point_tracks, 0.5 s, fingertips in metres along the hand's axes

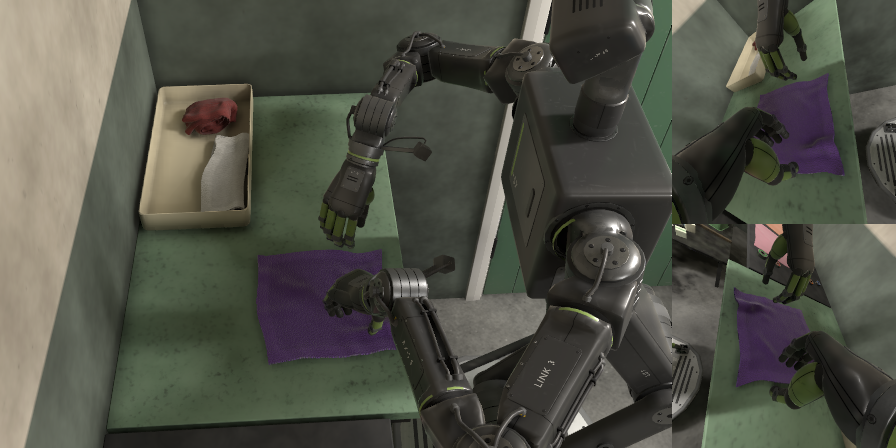R 35 14 1385, 0 67 74, -45 66 -60, 40, tips 14 20 125, 21 74 125, 4 74 125, -12 75 121, -28 77 109. L 45 157 1253, 0 68 74, 56 61 -56, 40, tips 15 -19 125, 21 -74 125, 4 -74 125, -12 -75 121, -27 -77 109. Base. Camera 1959, 0 -68 -74
0: (355.1, 185.4, 1.295)
1: (360.5, 220.1, 1.402)
2: (346.5, 241.4, 1.367)
3 thumb: (0.014, 0.020, 0.125)
4 index: (0.021, 0.074, 0.125)
5 middle: (0.004, 0.074, 0.125)
6 ring: (-0.012, 0.075, 0.121)
7 little: (-0.028, 0.077, 0.109)
10: (363.6, 271.4, 1.164)
11: (372.0, 328.0, 1.236)
12: (351.5, 304.0, 1.269)
13 thumb: (0.015, -0.019, 0.125)
14 index: (0.021, -0.074, 0.125)
15 middle: (0.004, -0.074, 0.125)
16 ring: (-0.012, -0.075, 0.121)
17 little: (-0.027, -0.077, 0.109)
base: (0.000, 0.000, 0.000)

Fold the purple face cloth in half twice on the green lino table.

0: (346.7, 184.2, 1.292)
1: (357.0, 221.6, 1.395)
2: (333.9, 238.0, 1.367)
3 thumb: (0.015, 0.019, 0.125)
7 little: (-0.028, 0.076, 0.109)
10: (353.4, 270.3, 1.162)
11: (367.0, 323.9, 1.238)
12: (338.2, 306.6, 1.262)
17 little: (-0.027, -0.076, 0.109)
